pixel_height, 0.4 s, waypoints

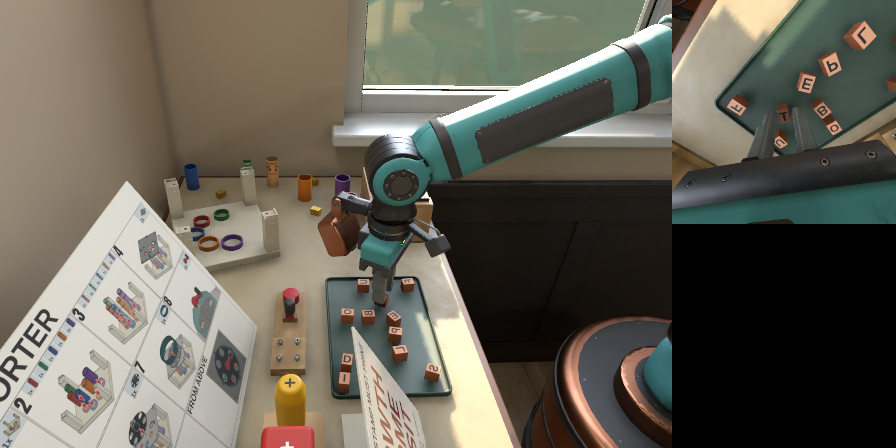R 93 537 600, 0 100 0, -46 0 -89, 24. Camera 572, 2 56 83, 100 -3 0

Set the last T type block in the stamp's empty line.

R381293025
